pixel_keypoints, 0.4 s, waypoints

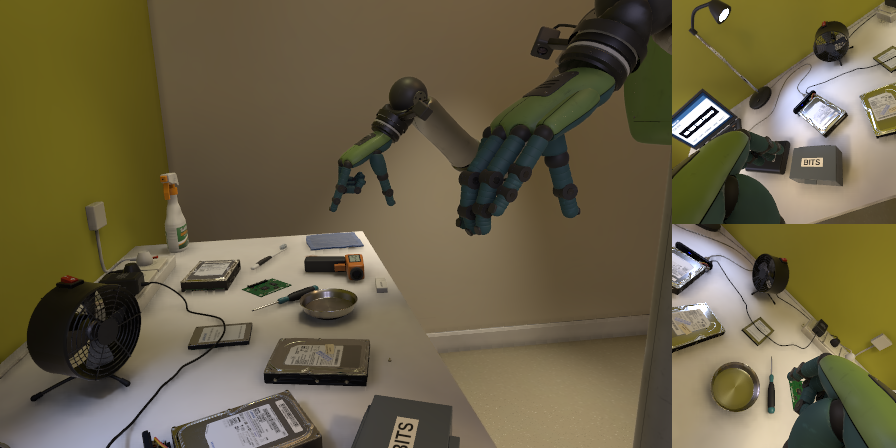R 50 -41 889, 4 97 24, -96 10 -25, 71, tips 15 -12 123, 16 105 124, 6 44 80, -10 39 72, -21 37 69. L 182 -12 456, 4 97 24, 96 -10 25, 96, tips 15 12 123, 21 -106 124, 4 -106 125, -13 -107 122, -28 -104 102. Camera 373, -4 -97 -24

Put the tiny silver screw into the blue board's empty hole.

R523376497545467494505472498t500508501i500492501m500500495r500501494l500501491 L689292500
